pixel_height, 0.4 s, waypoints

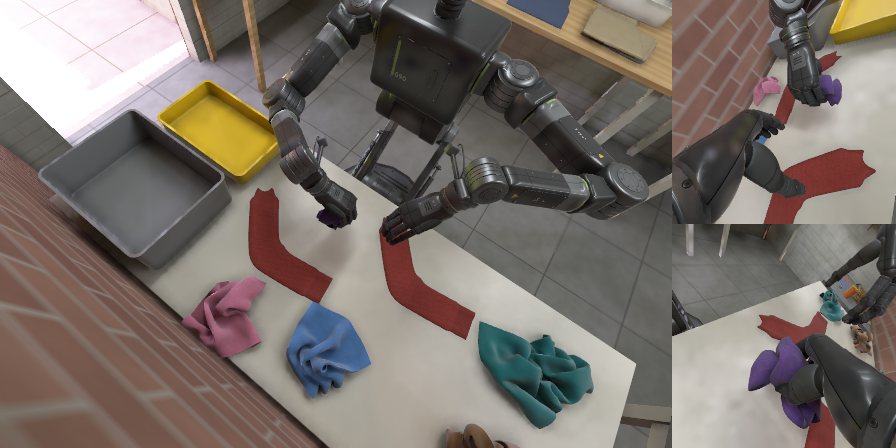R 68 806 414, 2 100 0, 95 -2 -33, 9, tips 16 37 123, 21 61 125, 4 60 125, -13 57 122, -28 58 110. L 223 710 335, 0 100 0, 97 0 23, 89, tips 15 5 124, 21 -99 125, 3 -99 125, -12 -99 122, -27 -99 105. Base. Camera 892, 6 90 42, 100 -7 0

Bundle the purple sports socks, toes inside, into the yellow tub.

R299170146501537502491t500512496i499493498m500497499r500499500l500499500 L405224182500500500499t500500500i500500500m500500500l500499500 B500500500
